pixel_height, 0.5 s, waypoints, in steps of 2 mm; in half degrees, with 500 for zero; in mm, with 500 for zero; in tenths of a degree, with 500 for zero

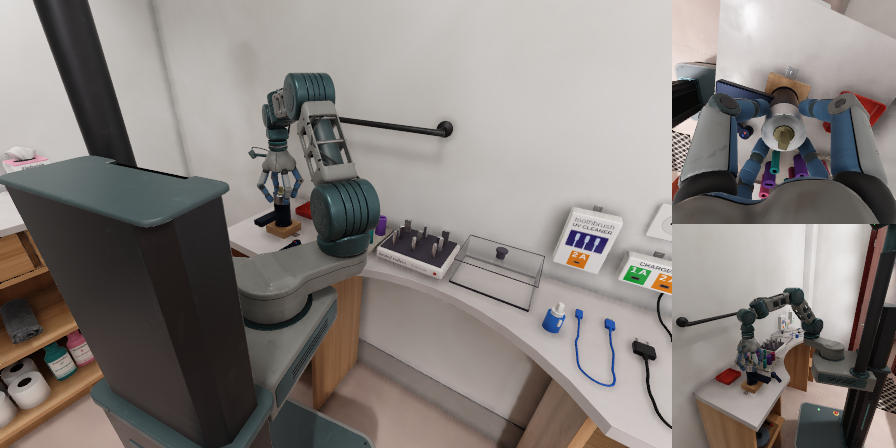R -180 413 978, 0 100 0, 88 0 47, 59, tips 0 -39 157, 39 0 157, 0 39 157, -41 0 157. Base. Camera 1351, 1 47 88, 100 -1 0

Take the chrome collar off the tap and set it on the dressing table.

R281195469500500500475t500516495i477500492m500477492r522500493 B500500500
